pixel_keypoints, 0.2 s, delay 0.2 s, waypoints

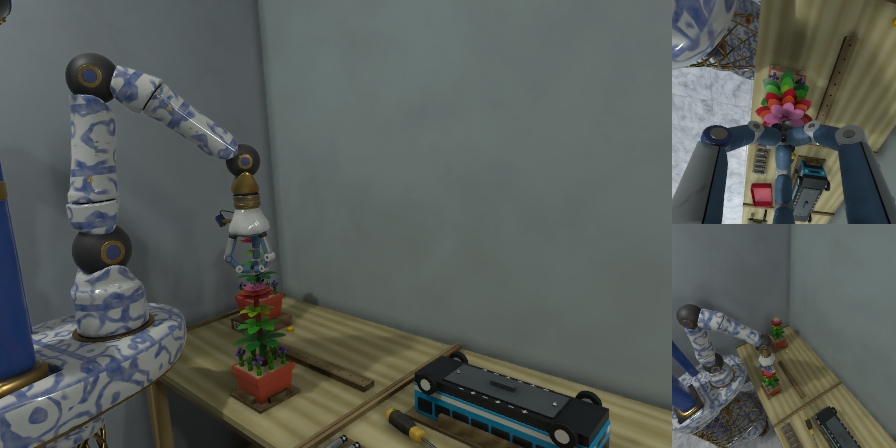R -188 109 1097, 6 98 19, 89 -13 43, 9, tips 0 -13 133, 11 6 132, -11 6 133. Base. Camera 599, -6 -98 -18

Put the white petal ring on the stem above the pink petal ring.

R413501492414578504422574501t500510493i488493491m513493490 B501501500
